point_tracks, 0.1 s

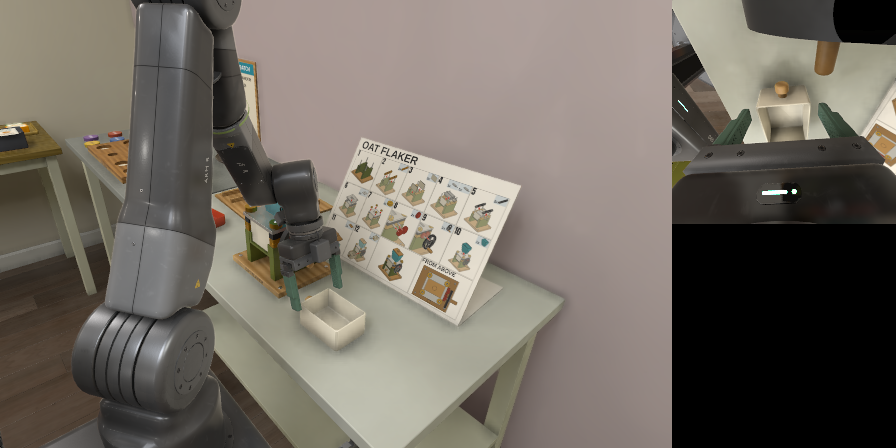R -37 135 830, 15 95 29, 73 -30 61, 97. Base. Camera 1431, 2 -88 -47
0: (306.0, 234.5, 0.796)
1: (293.0, 304.1, 0.795)
2: (337.9, 280.1, 0.866)
base: (0.000, 0.000, 0.000)

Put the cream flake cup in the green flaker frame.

0: (306.6, 242.0, 0.800)
1: (294.2, 311.3, 0.799)
2: (338.8, 286.6, 0.870)
